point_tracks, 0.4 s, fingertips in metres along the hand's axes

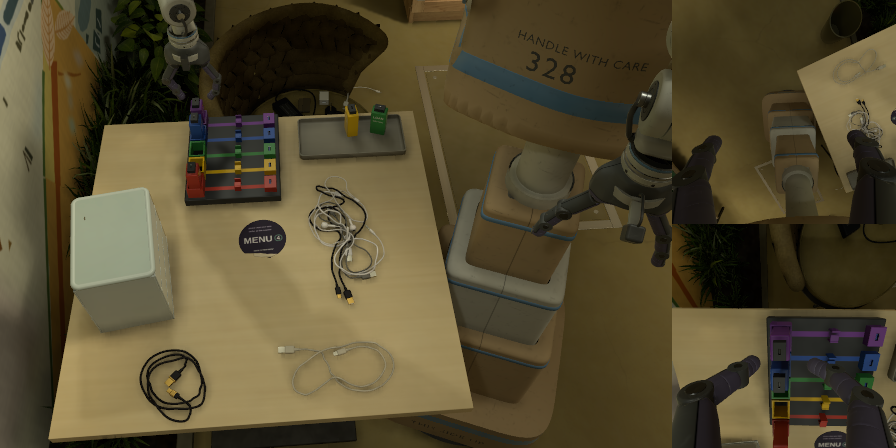R -312 -289 1408, -2 58 82, 100 -2 4, 48, tips 0 -33 146, 0 32 146. L 334 24 802, -1 57 82, -95 -25 17, 126, tips 0 75 146, 0 -74 147. Base. Camera 1124, 1 -57 -82
0: (185.6, 50.0, 1.310)
1: (179.3, 93.3, 1.407)
2: (210.2, 92.9, 1.410)
3 thumb: (0.000, -0.033, 0.146)
4 index: (0.000, 0.032, 0.146)
10: (636.5, 182.7, 0.704)
11: (540.5, 227.0, 0.814)
12: (658.2, 256.9, 0.790)
13 thumb: (0.000, 0.075, 0.146)
14 index: (0.000, -0.074, 0.147)
base: (0.000, 0.000, 0.000)

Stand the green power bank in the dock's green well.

0: (198.4, 41.5, 1.298)
1: (191.3, 84.1, 1.397)
2: (222.1, 86.5, 1.395)
10: (636.8, 182.3, 0.704)
11: (540.7, 226.6, 0.814)
12: (658.3, 256.6, 0.790)
